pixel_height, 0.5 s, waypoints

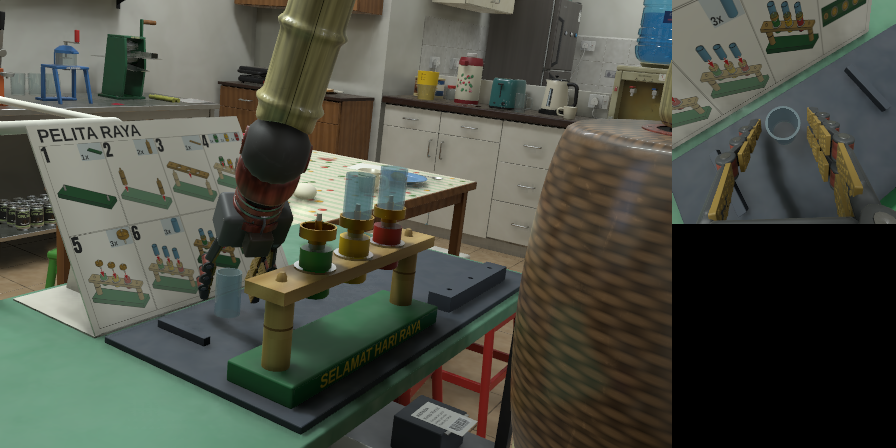R -124 353 965, -23 82 52, 91 0 40, 60. Camera 410, 2 25 97, 100 -9 0

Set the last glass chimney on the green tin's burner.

R229285056500500500474
